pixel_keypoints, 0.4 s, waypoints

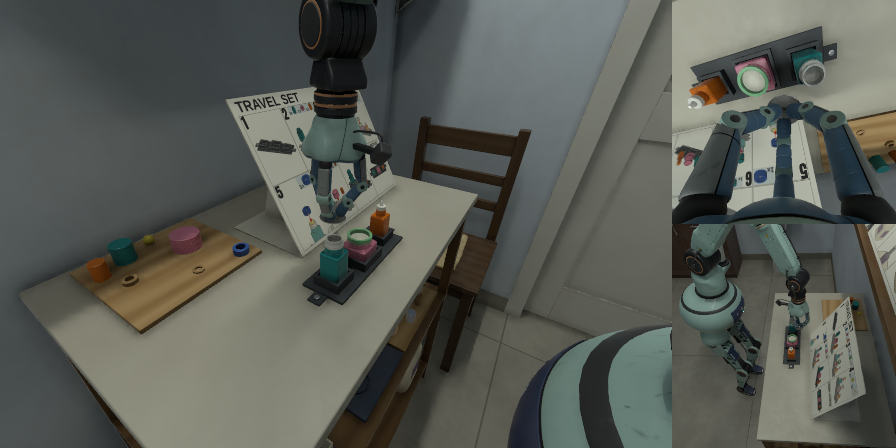R -4 -25 499, -2 86 51, -98 8 -18, 7, tips 0 -11 146, 10 6 146, -10 6 146. Base. Camera 1144, 1 -86 -50

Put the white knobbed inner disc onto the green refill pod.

R528387551529489543518490546t500505498i495497497m506496497
